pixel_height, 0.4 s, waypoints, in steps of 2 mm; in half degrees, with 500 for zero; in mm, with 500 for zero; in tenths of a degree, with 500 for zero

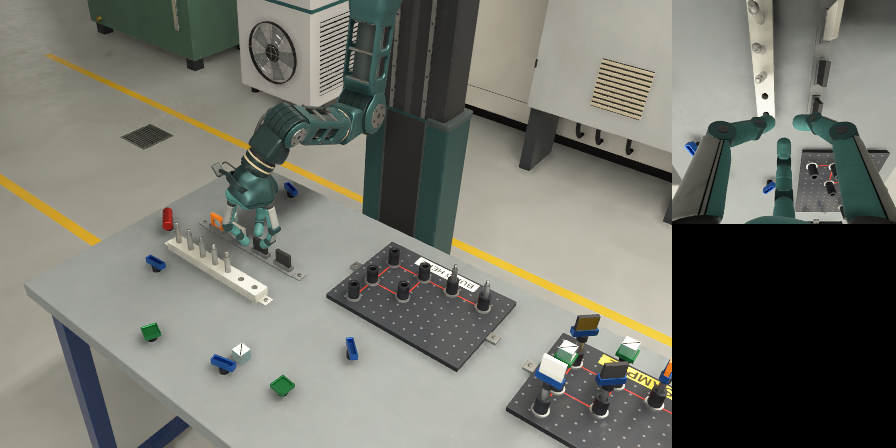R -141 804 1061, 1 100 0, 93 -1 37, 26, tips 0 -21 152, 18 10 152, -19 11 153. Base. Camera 1768, 1 59 81, 100 -2 0

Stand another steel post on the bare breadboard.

R226239476500503501501t500500500i501500500m500500500 B500500500
